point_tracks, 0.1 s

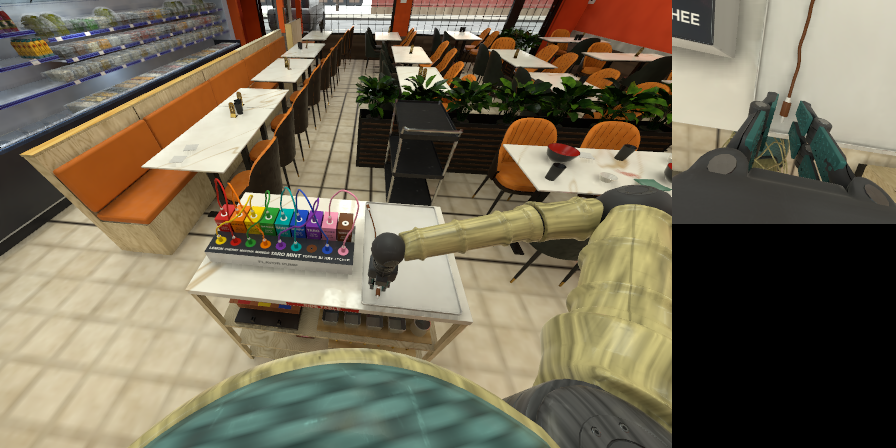R 143 193 790, 4 56 83, 98 14 -15, 27. Base. Head -11 46. Camera 1687, 0 -70 -72
0: (381.9, 266.1, 0.690)
1: (370.7, 279.3, 0.793)
2: (384.6, 281.8, 0.786)
base: (0.000, 0.000, 0.000)
head: (-0.196, 0.801)

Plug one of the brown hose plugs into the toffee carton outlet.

0: (385.9, 268.9, 0.686)
1: (373.3, 287.3, 0.777)
2: (387.6, 289.0, 0.772)
